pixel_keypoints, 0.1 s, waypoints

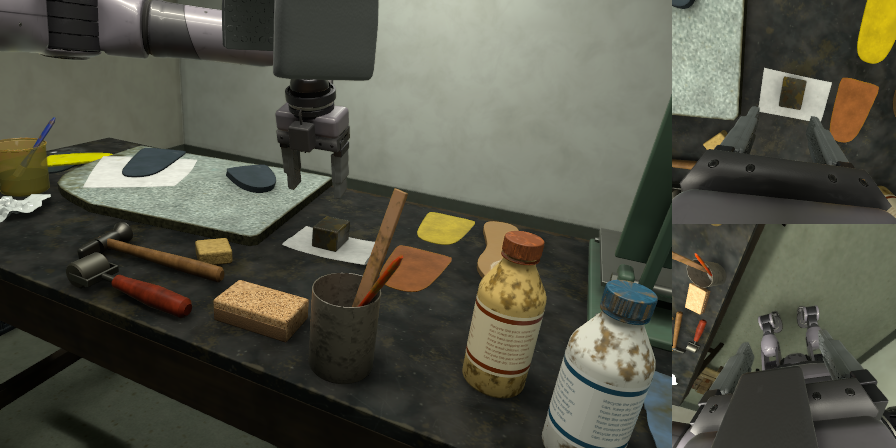R -20 -73 187, -7 92 38, 33 38 -86, 94. L -30 -63 775, 4 80 59, 92 20 -33, 67. Camera 357, 6 -92 -38

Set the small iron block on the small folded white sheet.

R455034501 L466304467498426469446412470
